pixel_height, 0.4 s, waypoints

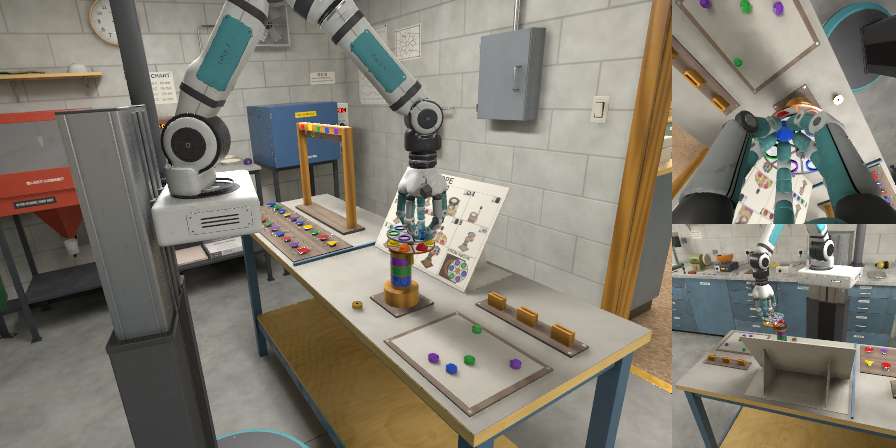R 177 320 863, 0 100 0, -48 0 88, 21, tips 0 -18 147, 18 -6 147, 11 15 147, -11 15 147, -17 -5 146. Base. Camera 535, -2 32 95, 100 6 0

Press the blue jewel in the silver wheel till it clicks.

R421227221500500500504t500499500i502500500m501500500r499501500l498500500 B500499500
